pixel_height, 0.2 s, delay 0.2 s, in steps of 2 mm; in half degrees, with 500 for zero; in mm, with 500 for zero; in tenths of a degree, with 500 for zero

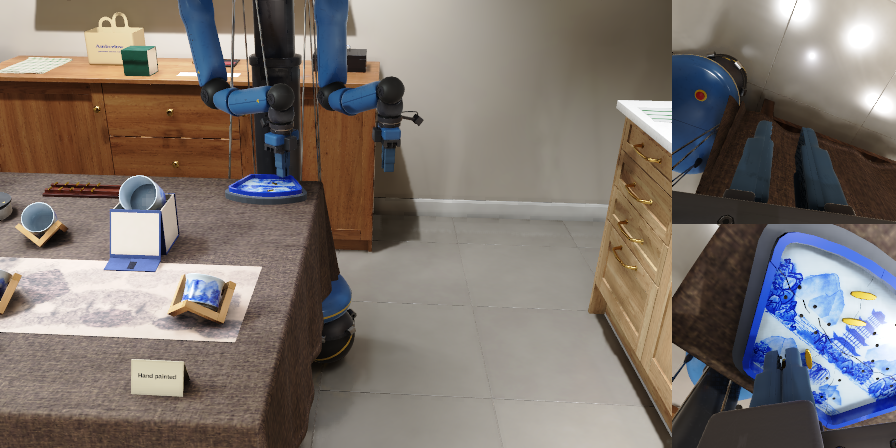R -154 679 1818, -1 100 0, -67 -1 -75, 5. L 153 657 1811, 0 100 0, 13 0 -99, 22. Base. Camera 1515, 0 42 91, 100 0 0

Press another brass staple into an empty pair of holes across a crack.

R284172417500499499495 L387165429 B500500500
